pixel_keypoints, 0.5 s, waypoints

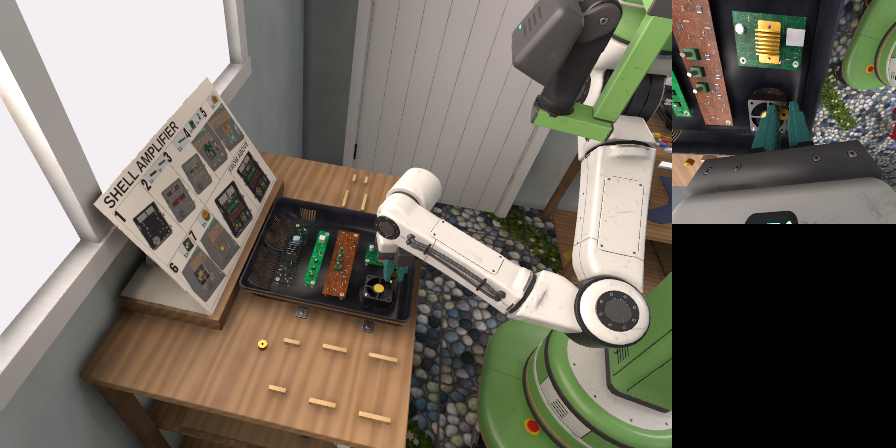R 122 103 897, -6 69 72, 100 1 8, 17. Base. Camera 778, 7 -69 -72

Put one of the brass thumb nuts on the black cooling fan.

R565517506550573506562573505 B500500500
